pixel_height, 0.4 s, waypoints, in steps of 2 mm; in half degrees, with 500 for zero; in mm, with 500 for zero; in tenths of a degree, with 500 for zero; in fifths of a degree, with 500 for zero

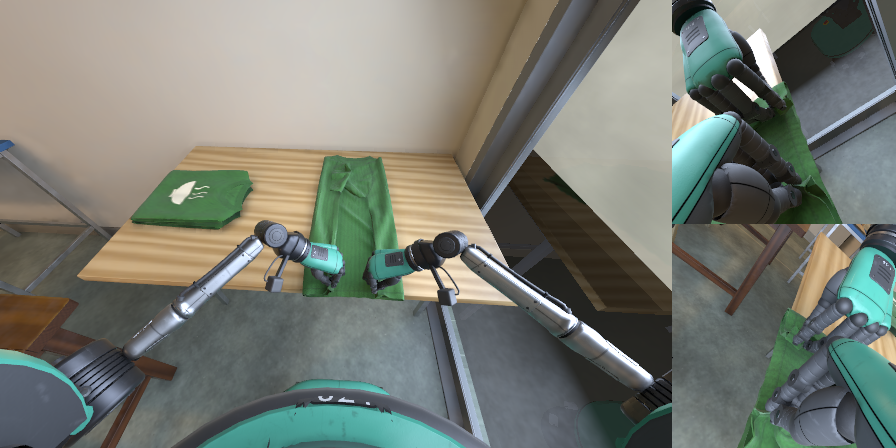R 101 539 257, -9 100 1, -99 -9 10, 0, tips 14 44 124, 22 50 125, 3 49 126, -13 47 121, -27 49 110. L -13 541 273, 9 100 0, -100 9 0, 0, tips 15 -39 125, 21 -51 126, 3 -47 125, -13 -47 122, -28 -49 109. Base. Head 3 46. Camera 1378, 0 75 66, 100 0 0

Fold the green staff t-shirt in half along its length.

R372289414500499504500t507541474i496476487m502486492r500500500l499501500 L333284413500501495500t506455474i497527486m503512494r500500500l500500500 B500500500
